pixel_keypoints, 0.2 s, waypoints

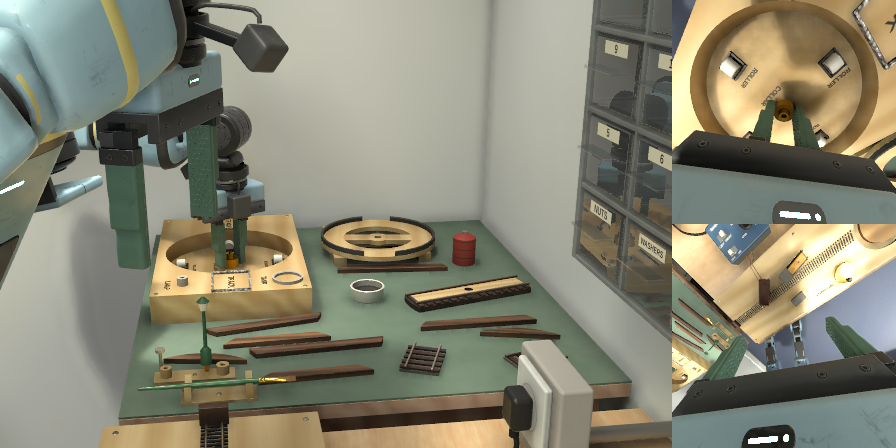R -122 0 637, 0 95 31, -25 30 -92, 110. L -171 54 1395, 0 95 31, 79 -19 58, 25. Base. Camera 1316, 0 -95 -31

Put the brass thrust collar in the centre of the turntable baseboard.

R325254500 L391442500409543502379554498 B500500500
